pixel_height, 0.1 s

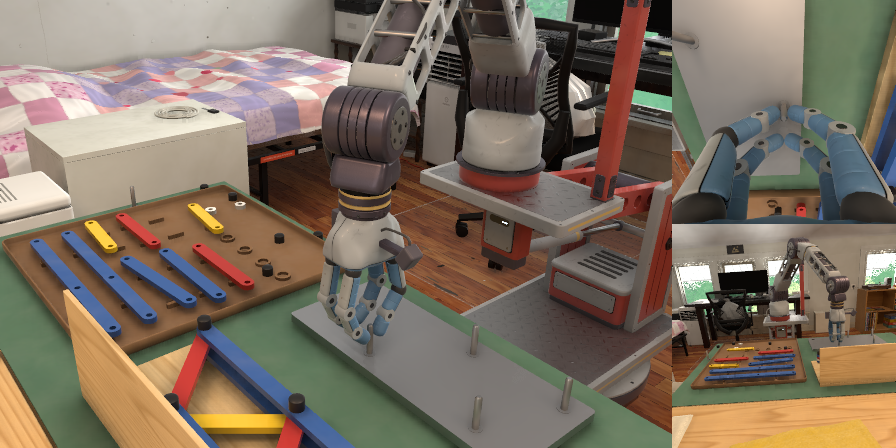R 35 456 704, 0 100 0, -79 0 -62, 8, tips 18 -12 147, 18 12 147, -18 8 146, -18 -8 146. Base. Camera 508, 0 42 91, 100 -1 0

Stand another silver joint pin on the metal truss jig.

R361321052500500500510t500495500i500505499m500508500r500493500
